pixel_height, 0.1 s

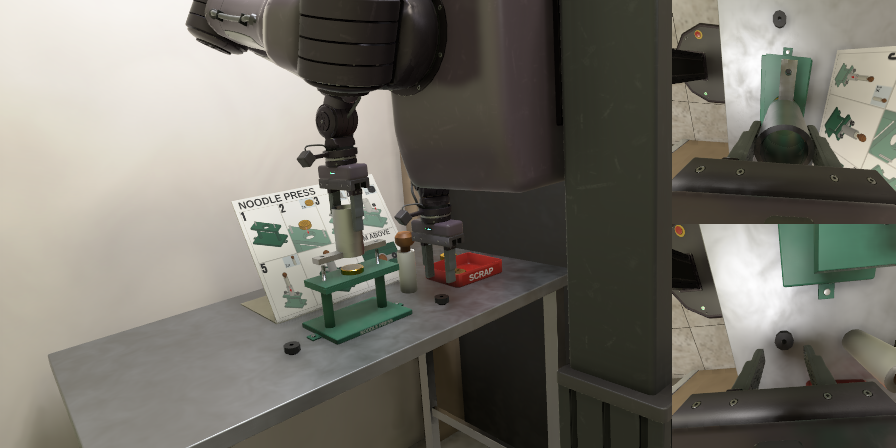R 189 353 1073, 0 100 0, -58 0 82, 51. L 1 207 1026, 0 100 0, -58 -1 82, 58. Base. Camera 421, -2 20 98, 99 11 0

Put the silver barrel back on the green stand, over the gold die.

R439273068500500500500 L347224210500500500482 B500500500
